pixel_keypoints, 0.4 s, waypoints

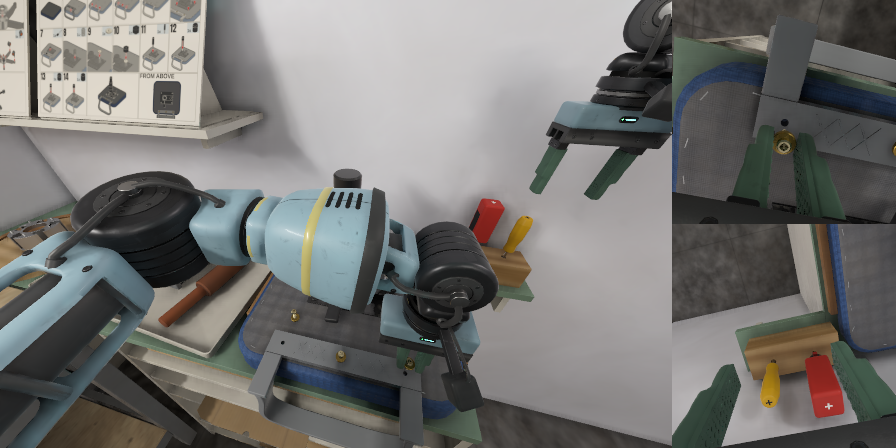R 375 -59 365, -1 81 58, -97 -14 18, 70. L 116 214 350, 0 82 57, -97 -13 19, 17. Base. Head 0 35. Camera 486, 0 -82 -57

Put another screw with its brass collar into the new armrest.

R782322500 L590643515566706506578710515 B499500500
